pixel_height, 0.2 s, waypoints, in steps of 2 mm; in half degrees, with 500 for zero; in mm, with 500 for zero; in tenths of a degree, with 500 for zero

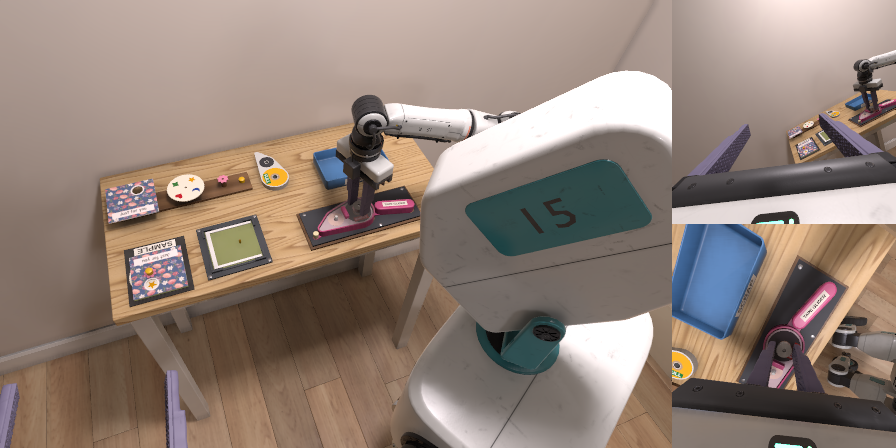R 85 816 704, 0 100 0, 65 0 -76, 32. L -216 464 149, -27 9 96, 92 33 23, 128. Base. Camera 1667, 3 78 62, 100 -4 0

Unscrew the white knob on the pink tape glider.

R358203425500499500468 B500500500
